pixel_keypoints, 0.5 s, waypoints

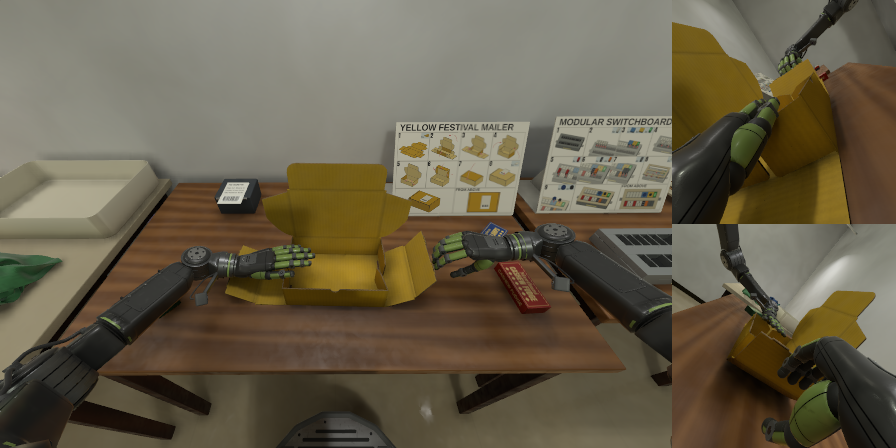R 272 110 606, -57 55 61, -82 -45 -36, 48, tips 15 15 124, 21 78 126, 4 78 125, -13 79 121, -27 81 109. L -131 156 662, 60 56 57, -78 54 30, 28, tips 48 -106 75, 27 -143 97, 4 -154 102, -18 -145 97, -39 -123 86. Base. Head 0 45. Camera 584, 0 -71 -71

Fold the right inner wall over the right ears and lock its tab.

R641528527608572526588554522t500500500i500500500m500501500r500500500l500500500 L417559517443599515459584514t504504504i500500500m500500500r500500500l497505505 B500499500
